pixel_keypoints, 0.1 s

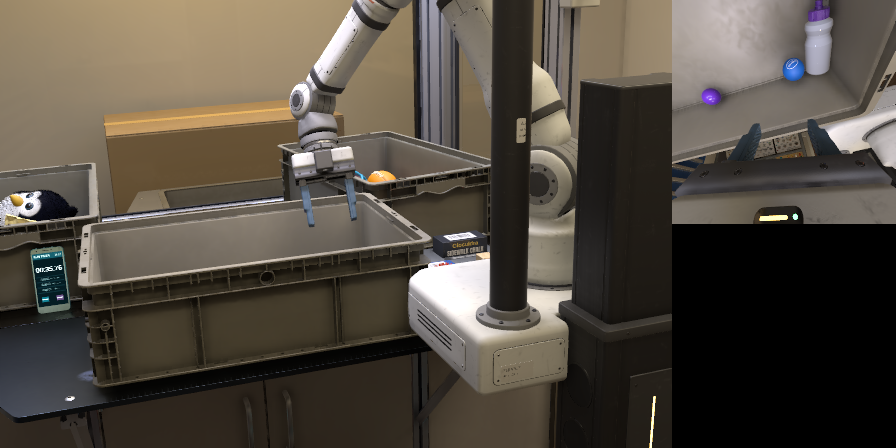R -7 -13 1440, 16 96 -23, 99 -15 6, 66. Base. Camera 626, -5 -96 -28

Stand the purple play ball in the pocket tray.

R454410496442506488488495494 B500500500
